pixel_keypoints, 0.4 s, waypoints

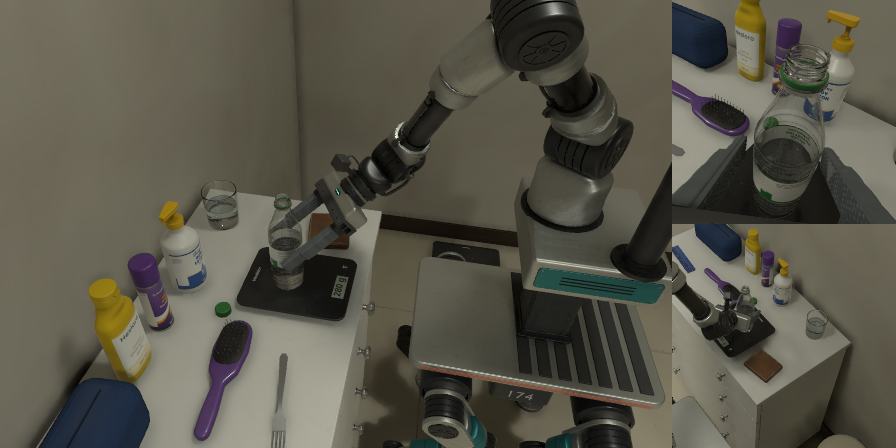R -102 45 968, -78 60 17, -32 -61 72, 85. Camera 772, 1 -76 -65

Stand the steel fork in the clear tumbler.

R528448480491536479470485477
